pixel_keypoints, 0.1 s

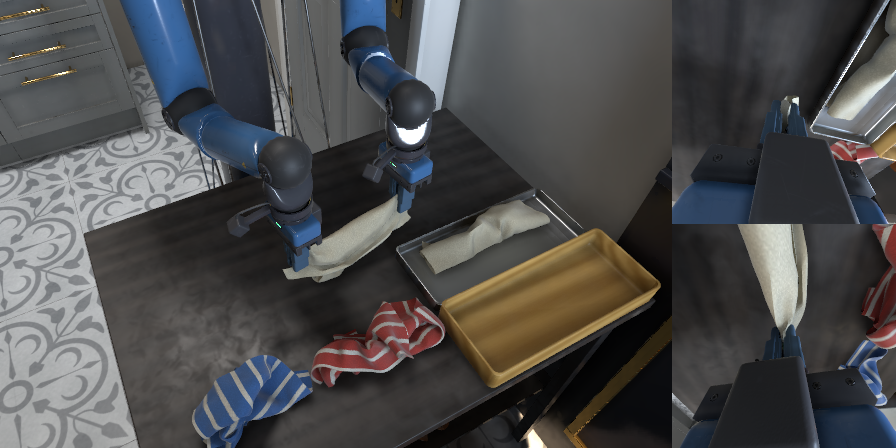R -67 63 901, 2 67 74, 58 59 -56, 7. L 124 -42 990, 2 67 74, 57 60 -56, 11. Base. Camera 790, -1 -65 -76

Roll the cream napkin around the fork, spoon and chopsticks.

R454480500457546498464557501 L568393500567471501559459498
